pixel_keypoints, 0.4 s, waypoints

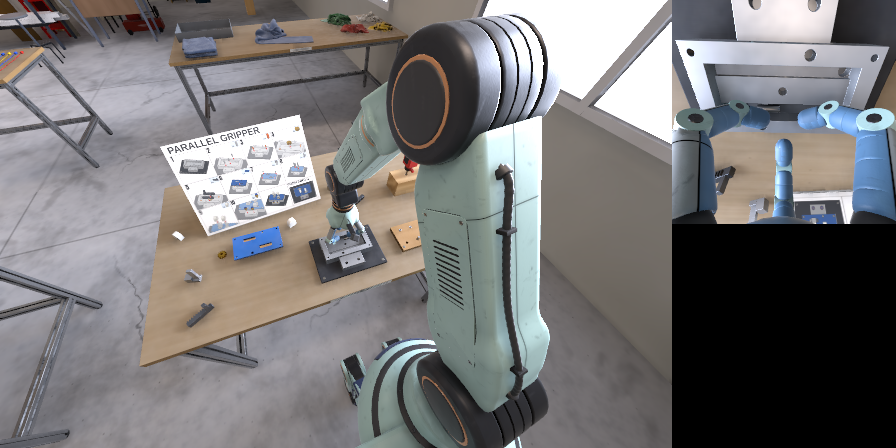R 19 35 735, 0 58 81, -99 -14 9, 31, tips 0 -24 133, 20 12 132, -20 12 132. Base. Camera 658, 0 -58 -81

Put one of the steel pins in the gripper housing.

R505483511513519509495515510t500500500i500500500m500500500 B500500500
